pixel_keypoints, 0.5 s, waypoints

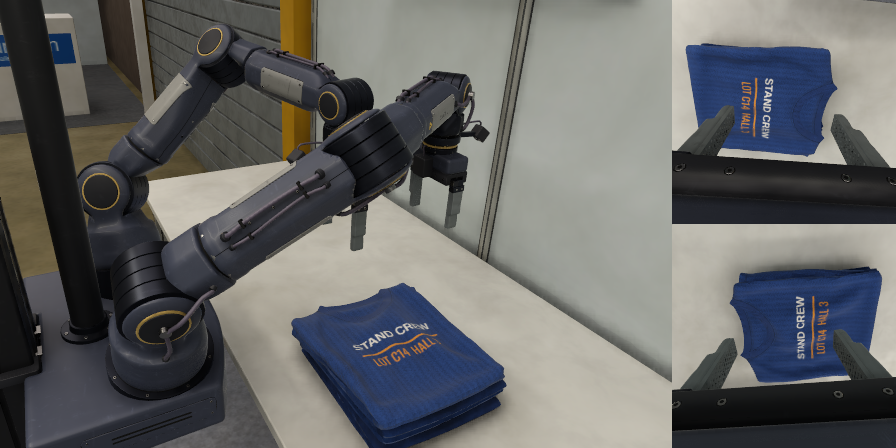R 184 -27 1001, -3 90 44, 48 40 -78, 99. L 9 10 913, -3 90 44, -47 -40 78, 99. Base. Camera 733, 3 -90 -44

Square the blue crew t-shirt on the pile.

done
